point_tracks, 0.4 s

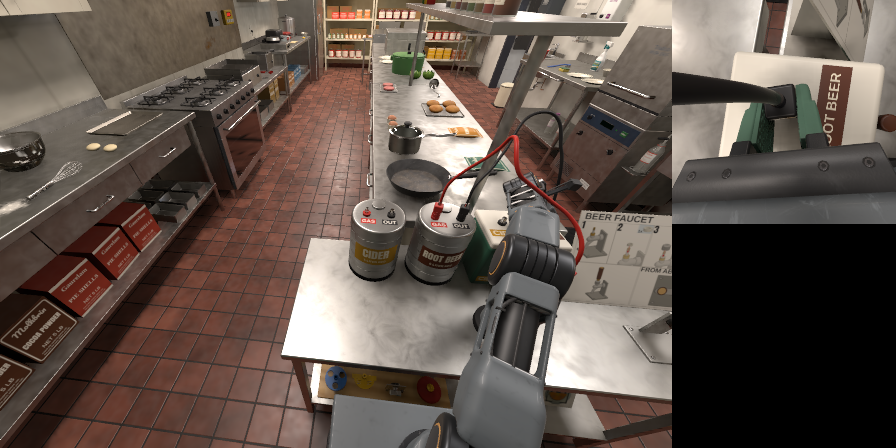R 629 -17 773, 72 40 56, 20 66 -72, 24. Base. Camera 1527, 0 -74 -67
0: (528.8, 199.7, 0.705)
1: (534.6, 212.7, 0.789)
2: (545.8, 222.1, 0.757)
base: (0.000, 0.000, 0.000)

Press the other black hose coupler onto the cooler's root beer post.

0: (528.9, 199.6, 0.705)
1: (530.4, 209.3, 0.801)
2: (550.4, 225.9, 0.745)
